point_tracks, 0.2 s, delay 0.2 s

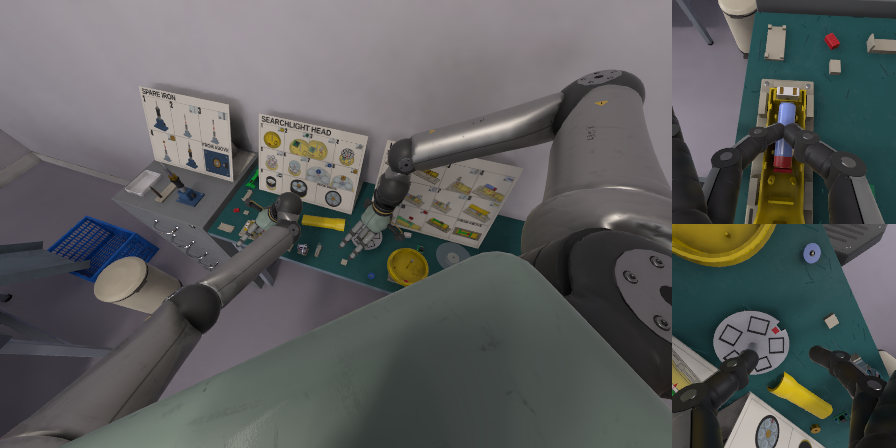R 108 39 729, -12 56 82, -76 48 -44, 46, tips 0 -33 145, 23 102 129, 0 31 146, -23 102 129. L -282 8 815, -63 27 73, 31 -77 55, 0, tips 0 8 145, 23 -98 133, 0 -5 147, -23 -98 133. Base. Head -23 57. Camera 748, 0 -54 -84
0: (378.7, 213.1, 0.631)
1: (375.1, 230.0, 0.744)
2: (361.0, 240.3, 0.715)
3: (0.000, -0.033, 0.145)
4: (0.023, 0.102, 0.129)
5: (0.000, 0.031, 0.146)
6: (-0.023, 0.102, 0.129)
10: (271.6, 215.8, 0.728)
11: (259.0, 223.1, 0.821)
12: (256.2, 227.4, 0.810)
13: (0.000, 0.008, 0.145)
14: (0.023, -0.098, 0.133)
15: (0.000, -0.005, 0.147)
16: (-0.023, -0.098, 0.133)
base: (0.000, 0.000, 0.000)
head: (-0.406, 1.002)

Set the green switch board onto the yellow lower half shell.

0: (394.1, 203.0, 0.654)
1: (390.1, 224.1, 0.759)
2: (377.0, 228.8, 0.743)
3: (0.000, -0.029, 0.145)
4: (0.023, 0.103, 0.129)
5: (0.000, 0.025, 0.147)
6: (-0.023, 0.103, 0.129)
10: (252.9, 213.4, 0.691)
11: (242.5, 220.7, 0.786)
12: (238.3, 226.7, 0.771)
13: (0.000, 0.015, 0.145)
14: (0.023, -0.102, 0.129)
15: (0.000, -0.013, 0.147)
16: (-0.023, -0.102, 0.129)
